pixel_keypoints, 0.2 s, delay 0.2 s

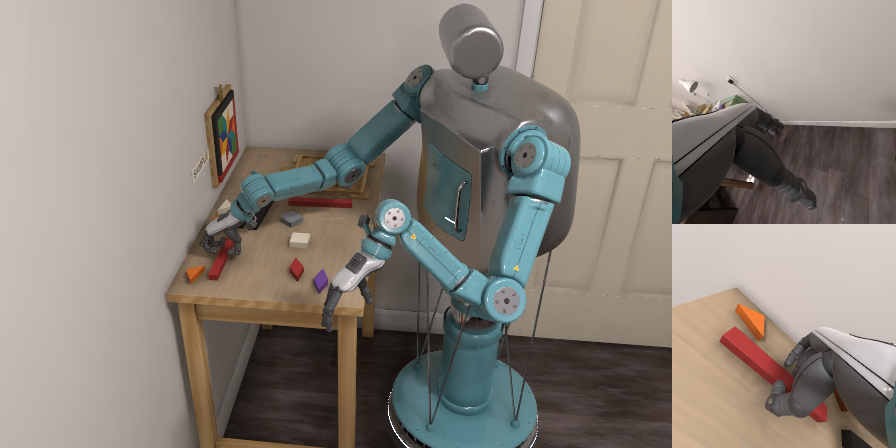R -305 84 1843, 1 85 52, -99 -6 11, 15, tips 17 26 106, 17 68 107, 6 44 74. L 25 181 1426, 1 85 53, 76 -35 55, 96, tips 15 12 123, 21 -106 124, 4 -106 125. Base. Camera 1052, 0 -85 -53

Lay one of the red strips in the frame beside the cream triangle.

R382490501390548502383547501t500509498i501491498m500499497
